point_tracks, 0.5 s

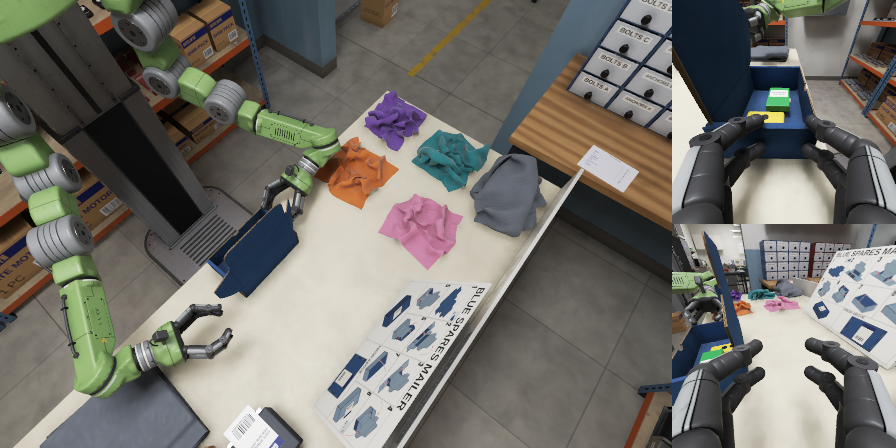R -268 232 867, 85 -31 42, 49 77 -42, 46, tips 18 -31 147, 18 31 147, -18 32 147, -18 -31 147. L -177 -32 1078, -58 81 1, -77 -55 32, 45, tips 19 31 146, 18 -30 146, -18 -29 146, -18 30 146. Base. Camera 1806, -2 -45 -89
0: (166.7, 345.2, 0.816)
1: (215.3, 309.8, 0.881)
2: (225.4, 334.8, 0.853)
3: (0.018, -0.031, 0.147)
4: (0.018, 0.031, 0.147)
5: (-0.018, 0.032, 0.147)
6: (-0.018, -0.031, 0.147)
10: (298.0, 178.3, 1.077)
11: (266.2, 205.9, 1.088)
12: (282.2, 218.0, 1.068)
13: (0.019, 0.031, 0.146)
14: (0.018, -0.030, 0.146)
15: (-0.018, -0.029, 0.146)
16: (-0.018, 0.030, 0.146)
base: (0.000, 0.000, 0.000)

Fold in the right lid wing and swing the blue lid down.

0: (166.4, 345.0, 0.816)
1: (215.0, 309.6, 0.880)
2: (225.1, 334.6, 0.853)
4: (0.018, 0.032, 0.147)
10: (298.0, 181.3, 1.089)
11: (266.5, 208.6, 1.100)
12: (282.3, 220.6, 1.079)
13: (0.019, 0.031, 0.147)
14: (0.018, -0.031, 0.146)
15: (-0.018, -0.032, 0.147)
16: (-0.018, 0.031, 0.146)
